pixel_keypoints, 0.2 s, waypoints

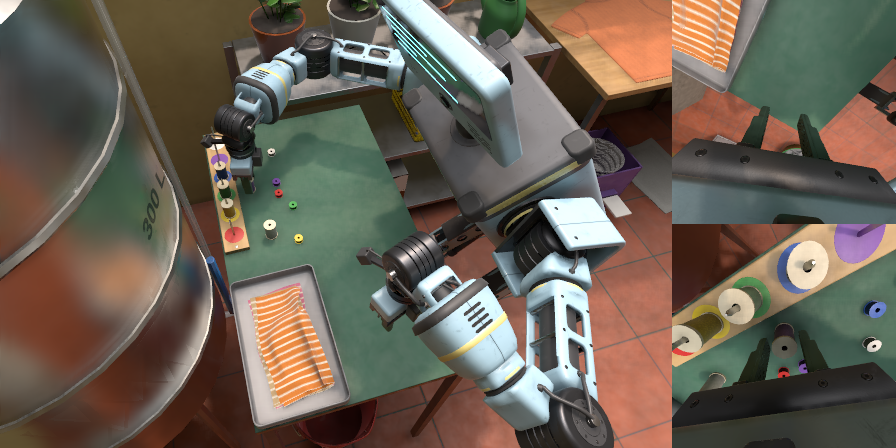R -227 -109 1224, 0 56 83, -2 -83 56, 40. L 115 173 874, 0 57 82, 80 -49 34, 40. Base. Camera 983, 0 -57 -82

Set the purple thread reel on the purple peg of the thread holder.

R405389500412448502414425498 B500500500
